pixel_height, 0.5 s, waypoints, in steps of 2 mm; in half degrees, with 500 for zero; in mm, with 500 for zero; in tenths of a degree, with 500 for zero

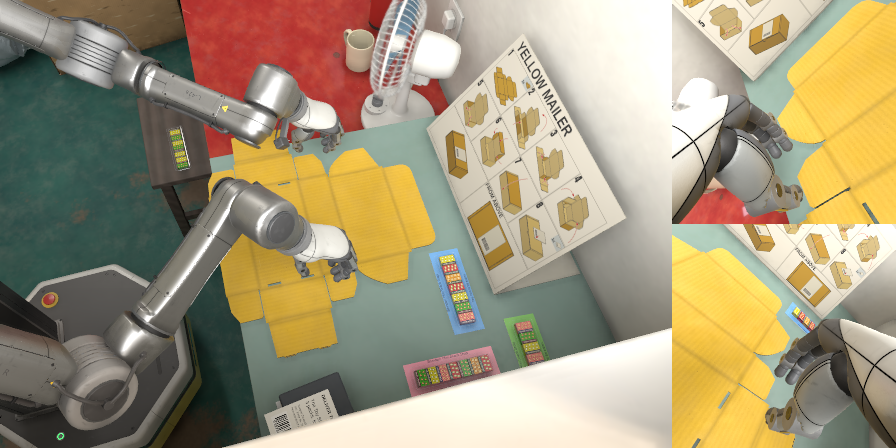R 6 932 394, -9 99 -13, 96 12 25, 37, tips 14 23 134, 25 76 136, 6 76 135, -11 77 131. L -11 980 693, -17 98 10, -95 -13 -27, 42, tips 14 -22 134, 25 -79 135, 6 -80 135, -11 -80 131. Base. Camera 1823, 3 89 46, 100 -4 0

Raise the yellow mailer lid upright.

R353276417496501501497t500502500i500499499m500499500r500500500 L314150413500500500499t500500500i500500500m500500500r500500500 B500500500
